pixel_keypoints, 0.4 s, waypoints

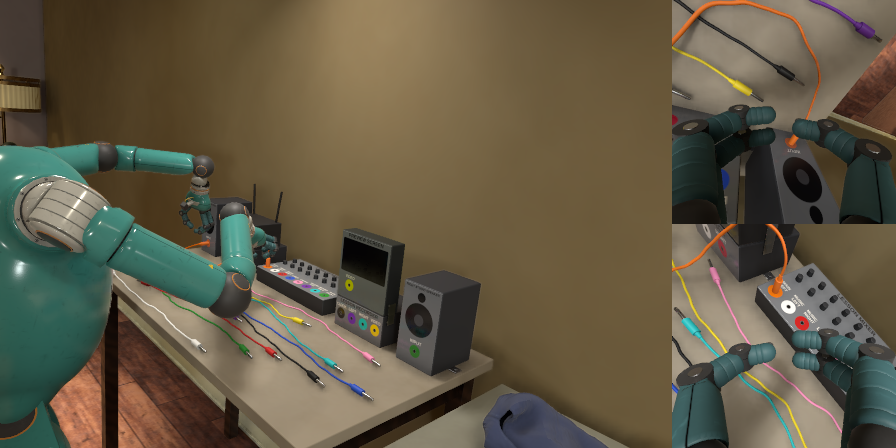R -221 93 1476, 16 48 87, 96 -27 -3, 14, tips 0 -16 129, 12 15 131, -12 15 131. L -479 21 1707, -24 87 44, -87 -39 31, 15, tips 0 16 129, 12 -15 131, -12 -15 131. Base. Camera 554, 9 -97 -22

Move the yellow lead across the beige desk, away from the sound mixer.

R431512479431559464442552471t500500500i500500500m500501499 L366463462355510458368516462t500500501i500499500m500500501 B500500500
